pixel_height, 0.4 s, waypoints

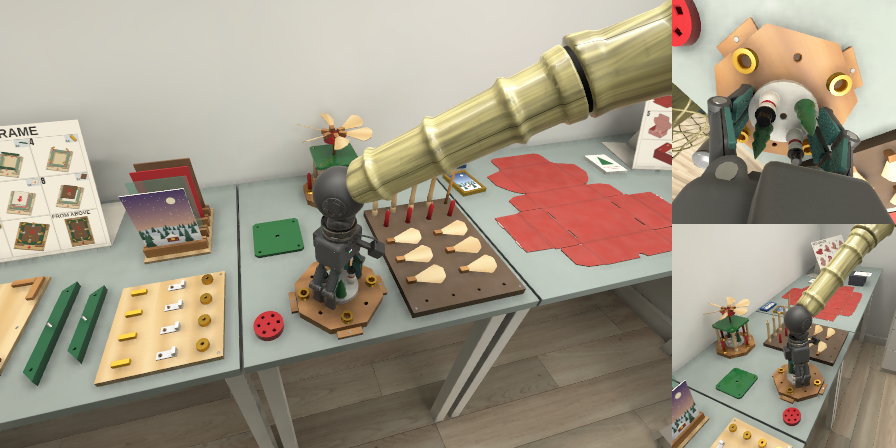R 4 539 429, 0 100 0, 57 0 82, 84. Camera 575, 0 66 75, 100 0 0

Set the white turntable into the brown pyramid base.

R337283036500500499515
